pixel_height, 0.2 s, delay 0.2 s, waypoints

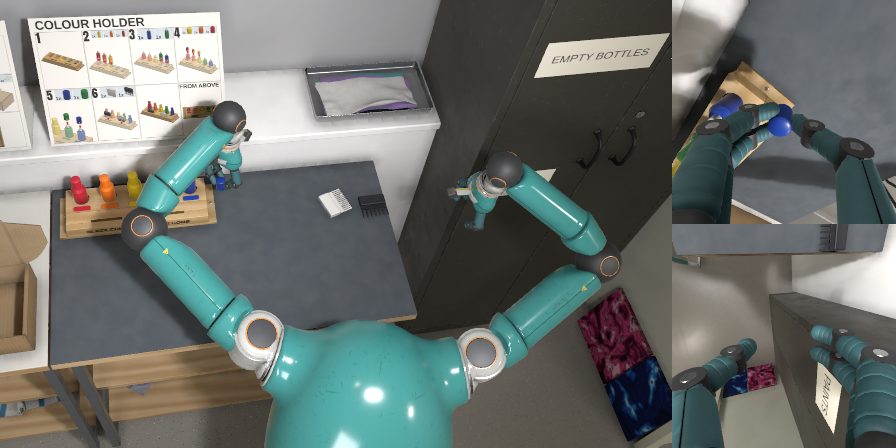R 445 1304 933, -6 97 25, -19 -26 95, 53, tips 0 -36 145, 12 34 147, -12 34 147. L -125 1394 1036, -9 100 1, 76 7 -65, 10, tips 0 13 144, 12 -12 146, -12 -15 146. Base. Camera 1526, 9 83 55, 99 -11 0

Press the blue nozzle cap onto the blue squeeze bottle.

R465209222501500500501t500501500i500500500m500500500 L185167142500494502490t500475486i500519492m500523490 B500500500
